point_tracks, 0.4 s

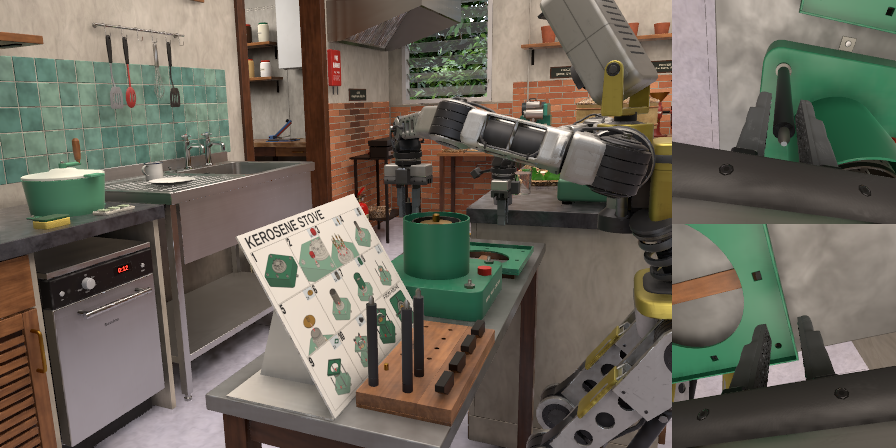R 480 -12 1666, 4 98 20, 45 -20 87, 26. L 182 -29 1449, 4 98 20, 87 6 -48, 24. Base. Camera 1207, -4 -98 -20
0: (502.4, 177.5, 1.642)
1: (500.0, 220.5, 1.646)
2: (503.2, 217.4, 1.687)
10: (407.1, 163.5, 1.426)
11: (416.1, 211.9, 1.439)
12: (399.7, 211.0, 1.460)
base: (0.000, 0.000, 0.000)

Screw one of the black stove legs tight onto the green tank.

0: (502.3, 177.5, 1.642)
1: (500.0, 220.5, 1.646)
2: (503.2, 217.4, 1.687)
10: (407.0, 163.6, 1.426)
11: (411.3, 211.8, 1.443)
12: (404.3, 211.2, 1.455)
